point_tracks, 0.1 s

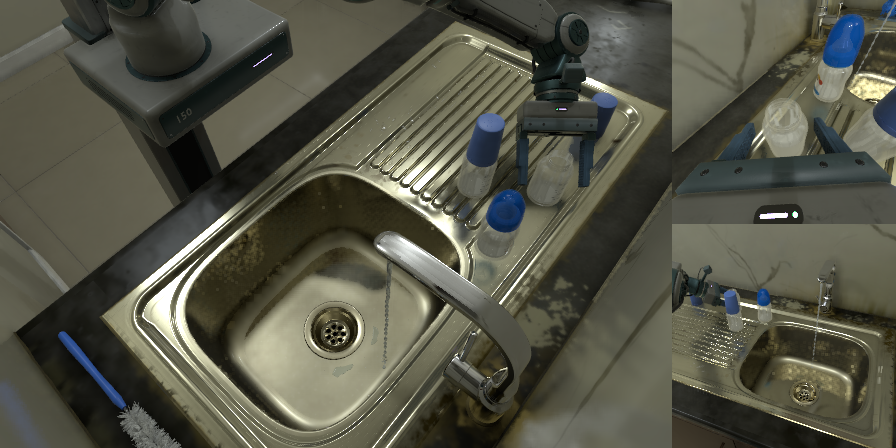R 351 -73 765, -4 100 0, -99 -4 10, 84. Camera 1516, -7 -55 -83
0: (555.2, 103.5, 0.765)
1: (585.8, 178.8, 0.760)
2: (518.8, 176.8, 0.771)

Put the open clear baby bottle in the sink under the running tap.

0: (555.1, 104.9, 0.767)
1: (585.7, 180.1, 0.762)
2: (518.8, 178.1, 0.772)
